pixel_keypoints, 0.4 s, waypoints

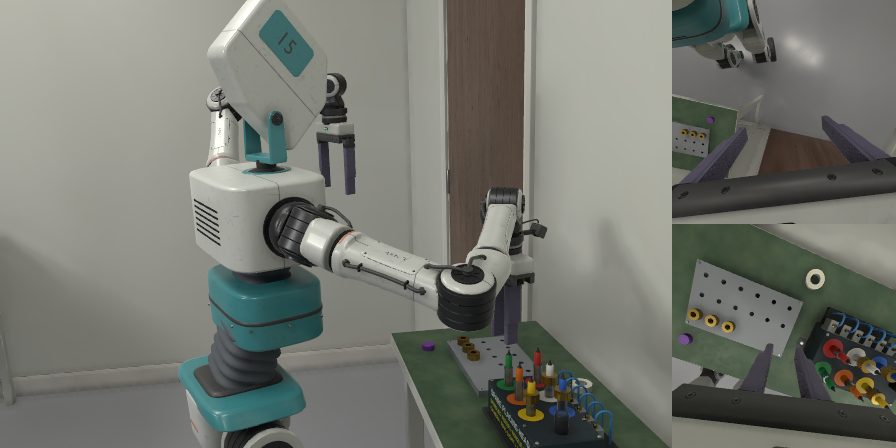R 328 213 1309, 5 97 23, 31 20 -93, 37. L 5 -99 1757, 5 97 23, -45 -18 87, 128. Base. Camera 652, -5 -97 -23

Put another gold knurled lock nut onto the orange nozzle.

R639588587628662579651672593 L498374500 B500500500
